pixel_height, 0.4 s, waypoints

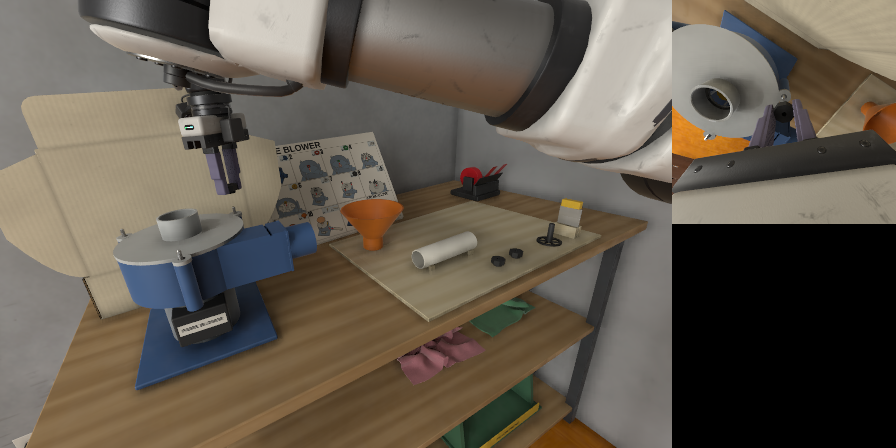R -207 121 546, 1 100 -1, 37 0 93, 25. Base. Camera 362, -3 36 93, 100 9 0

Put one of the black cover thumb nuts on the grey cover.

R229195220500500500475 B500500500
